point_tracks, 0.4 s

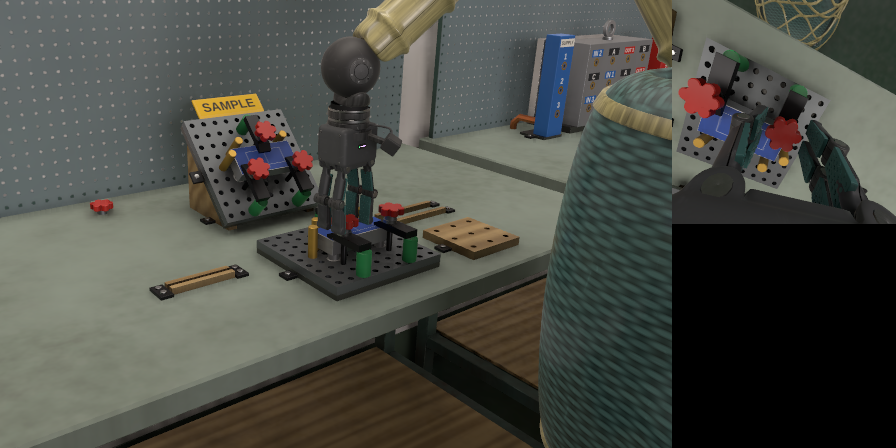R 15 -13 1098, -3 93 36, -67 25 -70, 53. Base. Camera 489, 3 -93 -36
0: (347.0, 140.3, 1.055)
1: (359.4, 209.2, 1.123)
2: (328.9, 220.1, 1.072)
base: (0.000, 0.000, 0.000)

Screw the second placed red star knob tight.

0: (346.6, 140.8, 1.055)
1: (340.0, 207.2, 1.132)
2: (347.7, 223.1, 1.065)
